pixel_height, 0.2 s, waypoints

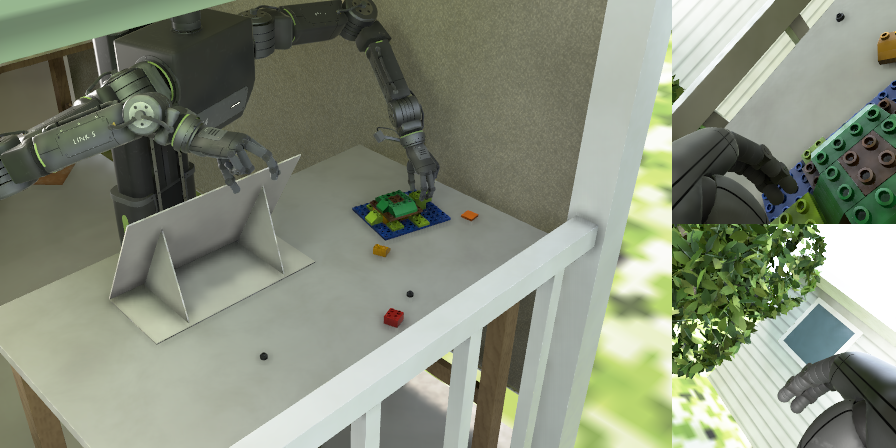R -137 662 1154, 48 87 -14, 83 -50 -24, 69, tips 13 -1 104, 20 80 105, 5 80 105, -8 34 55, -18 33 50. L 204 1022 1719, 0 100 -2, -50 1 87, 38, tips 12 -13 104, 20 -64 105, 5 -64 105, -8 -34 50, -18 -33 46. Base. Camera 1077, 0 55 84, 100 0 0

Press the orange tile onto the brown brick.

R253178415500500500501t500500500m500500500r500500500l500500500 L419181085498498502501t501499500i500500500m500500500r500501504l501500502 B500500500
